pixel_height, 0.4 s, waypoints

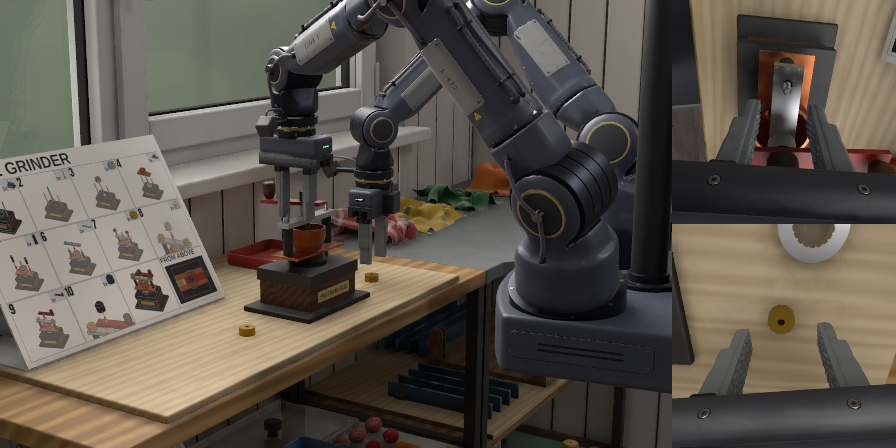R 65 458 1832, 0 100 0, 45 0 89, 51. L -63 345 1661, 0 100 0, -84 0 55, 36. Base. Camera 520, 0 22 98, 100 0 0

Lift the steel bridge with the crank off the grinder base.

R375201152500523500522 L295219160500500501464 B500500500
